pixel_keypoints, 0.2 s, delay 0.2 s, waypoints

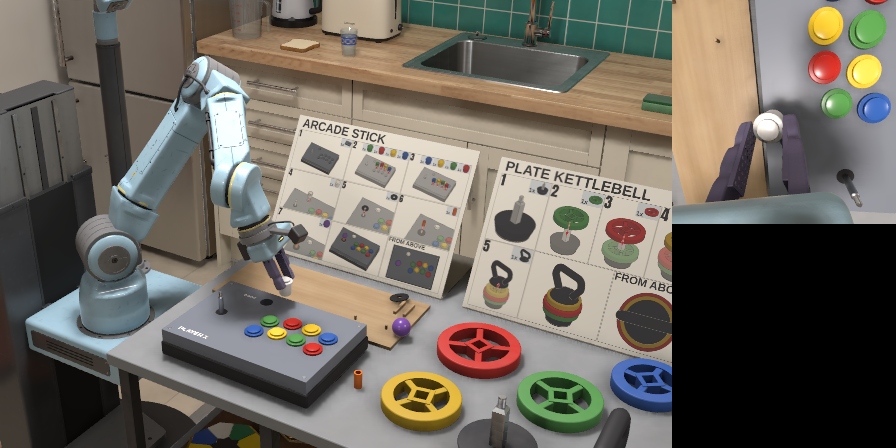R -100 103 1608, 38 89 26, -37 41 -83, 27. Camera 912, 1 -90 -44

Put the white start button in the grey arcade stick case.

R396502505427583502418597507
